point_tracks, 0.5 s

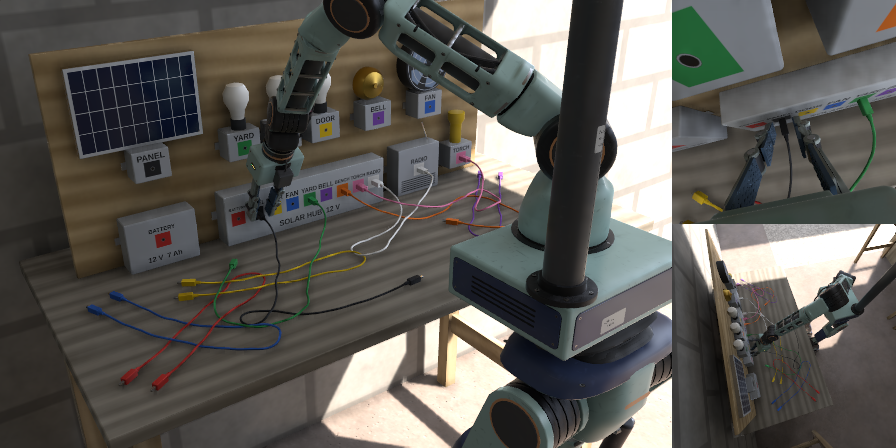R -160 -33 1496, -25 60 76, 84 -25 48, 32. Base. Camera 684, -3 -90 -43
0: (270.9, 170.8, 1.406)
1: (249.9, 210.5, 1.484)
2: (271.3, 204.7, 1.509)
base: (0.000, 0.000, 0.000)

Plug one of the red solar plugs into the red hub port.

0: (274.4, 163.4, 1.371)
1: (251.8, 205.0, 1.447)
2: (273.2, 198.8, 1.473)
